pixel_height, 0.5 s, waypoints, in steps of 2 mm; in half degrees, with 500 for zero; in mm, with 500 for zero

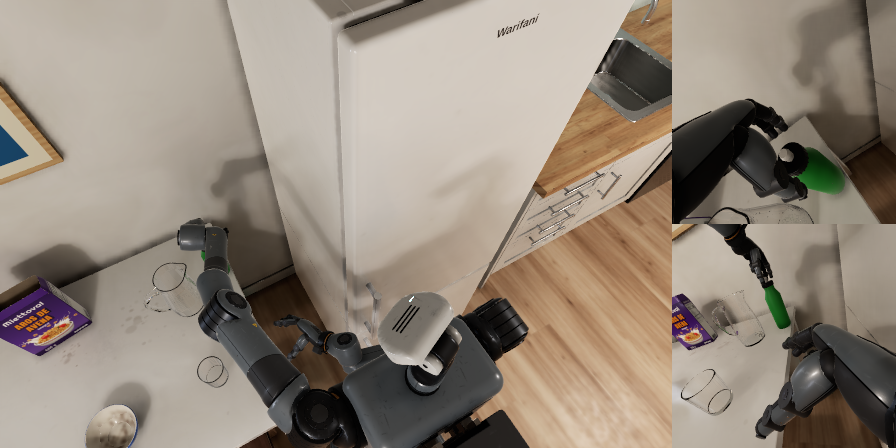R -209 1344 432, -81 54 -24, -29 -1 96, 96, tips 17 -13 122, 29 106 123, 6 107 124, -18 107 121. L -475 1248 736, 0 100 1, 46 1 -89, 78, tips 17 1 123, 28 -93 125, 6 -94 125, -13 -41 62. Camera 2217, -3 84 54, 100 4 0

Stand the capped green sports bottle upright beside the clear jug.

R283340437t500500500i500500500m500500500r500500500 L201236515500500500510t500504500i500494500m500496500r500501503
